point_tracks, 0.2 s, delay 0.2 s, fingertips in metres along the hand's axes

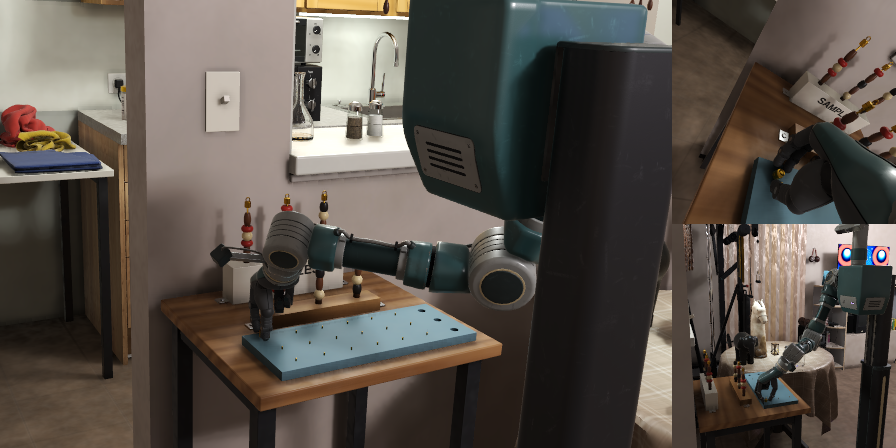R -124 179 1380, -6 95 31, -26 -31 91, 15, tips 15 32 124, 24 62 125, 6 62 125, -10 40 66, -21 39 59. Base. Camera 574, 5 -96 -26
0: (264.7, 262.0, 1.343)
1: (264.2, 332.2, 1.364)
2: (260.6, 323.3, 1.396)
3 thumb: (0.015, 0.032, 0.124)
4 index: (0.024, 0.062, 0.125)
5 middle: (0.006, 0.062, 0.125)
6 ring: (-0.010, 0.040, 0.066)
7 little: (-0.021, 0.039, 0.059)
base: (0.000, 0.000, 0.000)

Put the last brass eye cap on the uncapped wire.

0: (264.7, 261.9, 1.343)
1: (263.7, 330.8, 1.368)
2: (261.1, 324.4, 1.392)
3 thumb: (0.015, 0.036, 0.124)
4 index: (0.024, 0.056, 0.126)
5 middle: (0.006, 0.058, 0.126)
6 ring: (-0.010, 0.040, 0.067)
7 little: (-0.021, 0.039, 0.060)
